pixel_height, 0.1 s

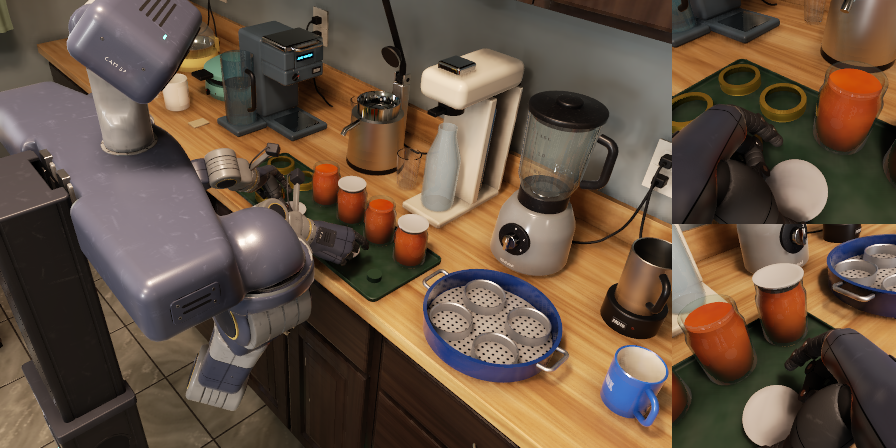R 36 792 1001, 19 74 65, 96 0 -28, 55, tips 15 0 124, 15 94 125, 6 44 74, -10 40 66, -21 39 60. L -96 793 1163, 58 82 5, 8 1 -100, 55, tips 15 1 124, 15 -95 125, 6 -44 74, -10 -40 66, -22 -39 59. Base. Camera 841, 1 60 80, 100 -2 0

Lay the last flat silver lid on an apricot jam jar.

R343243041501500500500t500500500i500500500m500500500r500500499l500500500 L289202037500500501501t500500500i500500500m500500500r500500500l500500500 B500500500
